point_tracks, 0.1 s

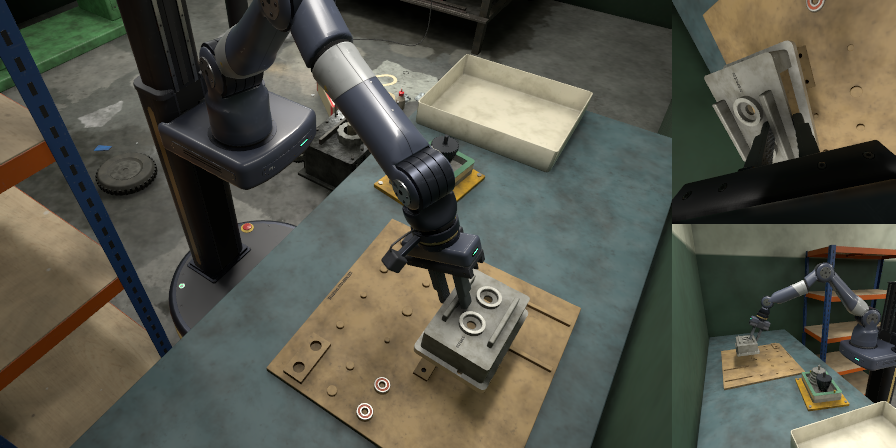R 190 117 788, 32 80 51, -73 -13 67, 27. Base. Camera 811, 0 -68 -73
0: (437.5, 237.4, 0.727)
1: (466.8, 299.5, 0.772)
2: (440.7, 292.8, 0.803)
base: (0.000, 0.000, 0.000)

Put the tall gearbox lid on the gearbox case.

0: (433.9, 204.6, 0.754)
1: (455.4, 265.0, 0.808)
2: (444.7, 262.7, 0.821)
